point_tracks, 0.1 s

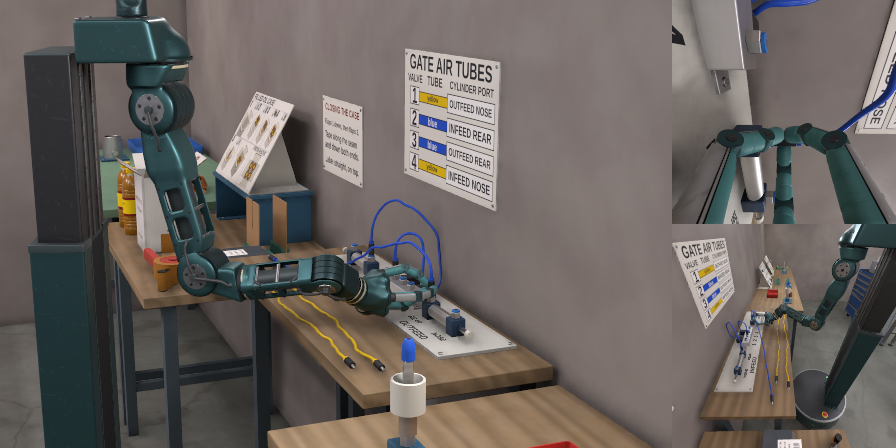R 189 133 2140, 94 -8 33, 16 -74 -65, 9, tips 0 -9 148, 8 4 149, -17 10 152. Base. Camera 697, -1 -97 -23
0: (371.9, 292.4, 2.101)
1: (423.9, 291.4, 2.149)
2: (426.9, 281.9, 2.131)
3: (0.000, -0.009, 0.148)
4: (0.008, 0.004, 0.149)
5: (-0.017, 0.010, 0.152)
base: (0.000, 0.000, 0.000)

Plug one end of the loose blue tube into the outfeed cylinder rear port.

0: (369.2, 291.7, 2.100)
1: (420.0, 294.6, 2.155)
2: (425.4, 277.9, 2.123)
3: (0.000, -0.025, 0.153)
4: (0.021, 0.012, 0.153)
5: (-0.019, 0.011, 0.153)
